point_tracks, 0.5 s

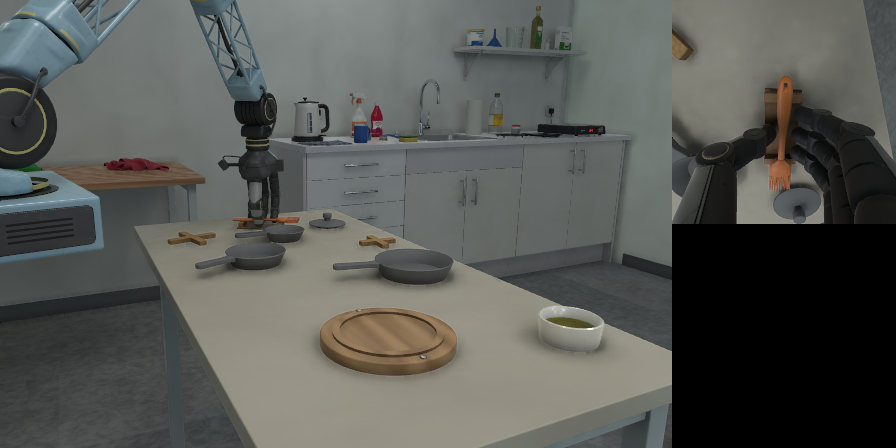R -197 -21 1467, 1 96 29, 8 -29 95, 19, tips 0 -23 175, 30 21 178, 0 20 178, -30 21 178. Camera 336, 1 -98 -22
0: (257.8, 170.1, 1.433)
1: (258.3, 217.2, 1.449)
2: (261.5, 213.1, 1.486)
3: (0.000, -0.023, 0.175)
4: (0.030, 0.021, 0.178)
5: (0.000, 0.020, 0.178)
6: (-0.030, 0.021, 0.178)

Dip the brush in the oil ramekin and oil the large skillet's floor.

0: (257.7, 170.0, 1.433)
1: (258.8, 216.5, 1.455)
2: (260.9, 213.8, 1.480)
3: (0.000, -0.021, 0.176)
4: (0.030, 0.014, 0.178)
5: (0.000, 0.011, 0.178)
6: (-0.030, 0.011, 0.178)
